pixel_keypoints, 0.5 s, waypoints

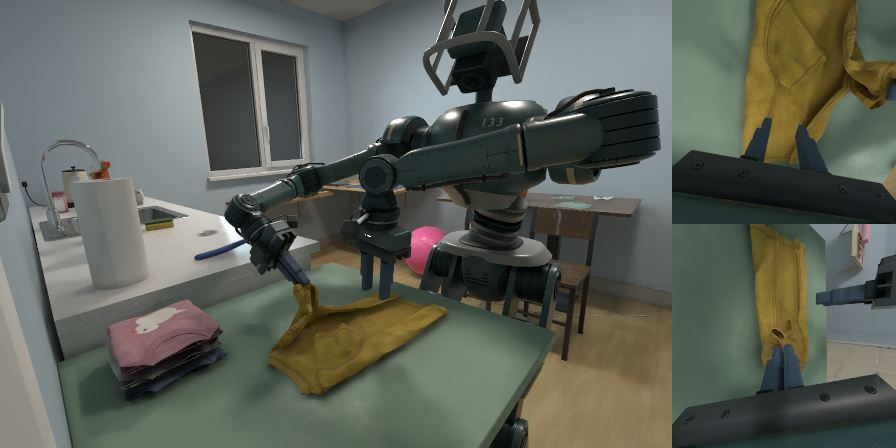R -69 115 649, 66 69 -31, 48 -70 -53, 3. L 73 117 597, -1 95 30, -62 -24 75, 34. Base. Camera 1182, -5 -97 -23

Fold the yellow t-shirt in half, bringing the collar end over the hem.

R429522500461591503468579498 L569499543555582532578596538 B500500500
